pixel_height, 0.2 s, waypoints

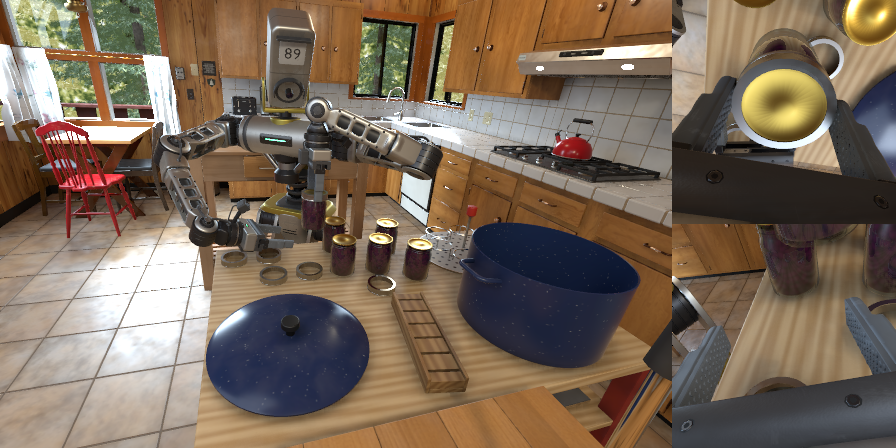R -129 411 823, 85 26 47, 49 0 -87, 88. L -42 280 829, -2 100 -6, 28 -5 -96, 70. Base. Camera 482, 2 41 91, 100 -5 0

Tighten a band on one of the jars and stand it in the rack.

R281236072500500500500 L334182236492468506488 B500500500
